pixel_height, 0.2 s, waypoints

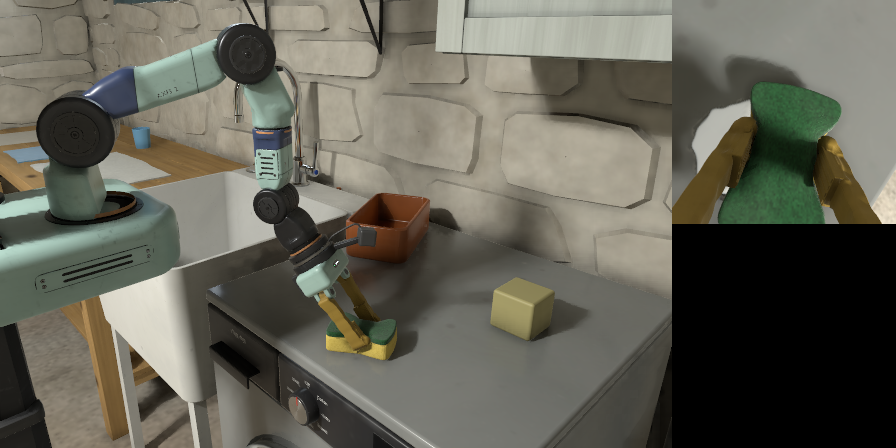R 36 420 669, 55 82 -18, -33 1 -95, 41. Camera 447, 0 36 93, 100 1 0

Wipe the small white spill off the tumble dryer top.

R372307024500500501498
